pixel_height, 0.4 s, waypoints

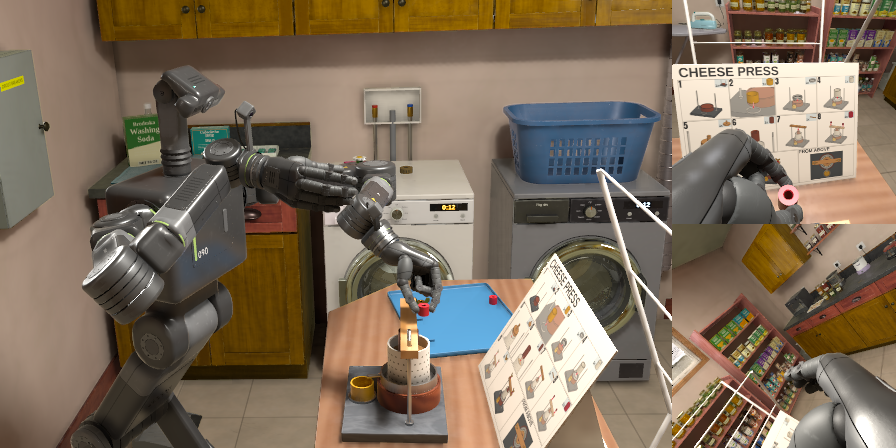R 1 350 1277, 97 16 16, 17 -4 -98, 96, tips 15 -12 123, 21 106 124, 4 106 125, -13 107 122, -28 104 102. L 146 630 1346, 5 78 -63, -100 0 -9, 7, tips 16 -31 124, 16 -62 125, 6 -45 63, -10 -42 56, -22 -42 51. Base. Camera 874, -1 32 95, 100 3 0

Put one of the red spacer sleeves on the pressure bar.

R342176524500500500500 L409315253500508499493t501490497i501509497m500500500r500500500l500500500
